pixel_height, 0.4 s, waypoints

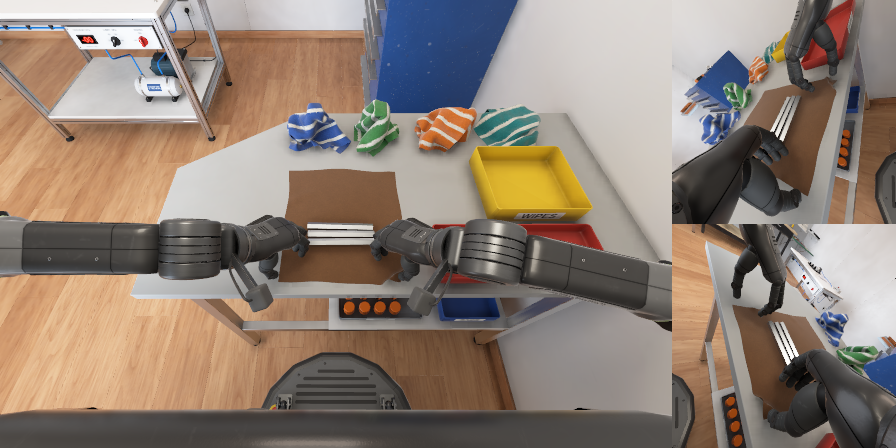R 106 519 234, -2 100 2, -67 -2 74, 41, tips 15 19 125, 21 75 126, 4 74 126, -13 76 122, -27 77 109. L -93 519 239, 2 100 2, -68 3 -73, 50, tips 15 -14 125, 21 -79 125, 4 -79 125, -13 -80 122, -27 -82 109. Base. Head 0 55. Camera 553, 0 85 53, 100 0 0

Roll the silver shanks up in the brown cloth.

R389265023500500500496t500502500i500498500m500499500r500499500l500499500 L293263022500510500500t500501500i500499500m500501500r500500500l500500500 B500500500 E500500
